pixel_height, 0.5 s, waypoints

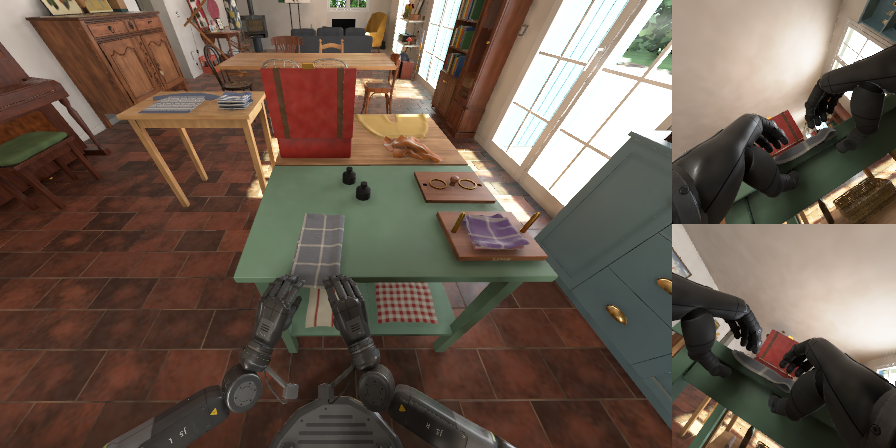R -15 534 284, -37 36 86, -14 -93 33, 45, tips 15 17 124, 21 77 125, 4 77 125, -13 77 121, -28 80 109. L -96 536 284, 37 35 86, -13 94 -32, 45, tips 15 -17 124, 21 -76 125, 4 -77 125, -13 -78 122, -27 -80 109. Base. Head 0 40. Camera 528, 0 71 70, 100 0 0

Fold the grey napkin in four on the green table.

R329280001502500500500t500500500i500499500m500500500r499500501l500500500 L298281000502500500501t500500500i500500500m500501500r500500500l500500500 B500500500
